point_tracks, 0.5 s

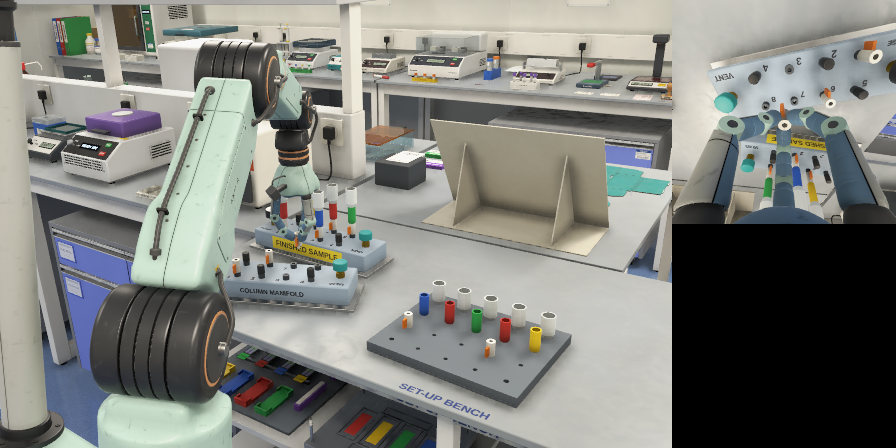R -77 19 1329, 3 93 37, -59 -28 76, 9, tips 0 -12 145, 11 6 146, -11 6 146. Base. Camera 635, -4 -93 -37
0: (293.8, 175.6, 1.285)
1: (301.1, 234.5, 1.318)
2: (293.2, 230.3, 1.340)
3: (0.000, -0.012, 0.145)
4: (0.011, 0.006, 0.146)
5: (-0.011, 0.006, 0.146)
base: (0.000, 0.000, 0.000)

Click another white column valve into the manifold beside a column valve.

0: (287.4, 178.7, 1.300)
1: (293.7, 236.0, 1.337)
2: (288.2, 233.1, 1.352)
3: (0.000, -0.004, 0.141)
4: (-0.001, 0.000, 0.139)
5: (0.000, 0.000, 0.139)
